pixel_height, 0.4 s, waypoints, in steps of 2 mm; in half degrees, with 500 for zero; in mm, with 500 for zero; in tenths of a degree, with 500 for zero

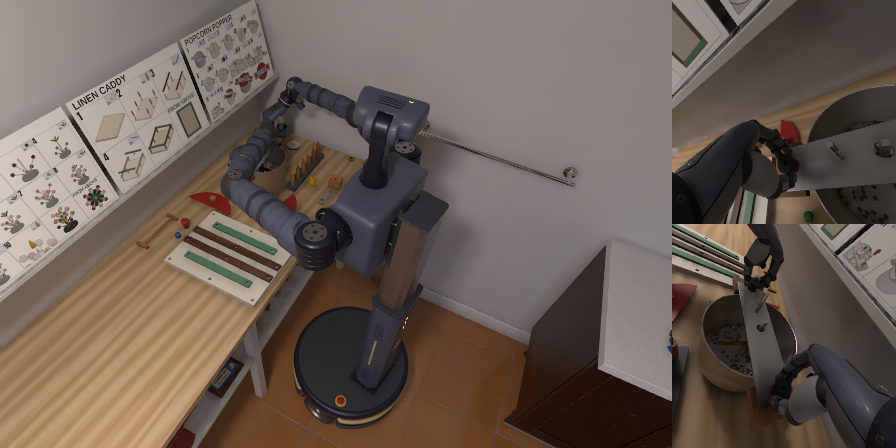R -192 1088 1458, 0 100 0, -89 0 -46, 21, tips 15 28 124, 23 63 125, 6 64 125, -10 40 63, -21 39 57. L -289 1088 1221, 0 100 0, 100 0 -5, 22, tips 15 -28 124, 24 -66 126, 6 -65 126, -10 -40 65, -21 -39 58. Base. Camera 2090, 5 75 66, 100 -7 0

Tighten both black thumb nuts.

R273133501500539499486t503529489i497483494m499485493r500500495l500500497 L242168501500539500483t503469488i498516495m499514494r500500496l501499497 B500500500
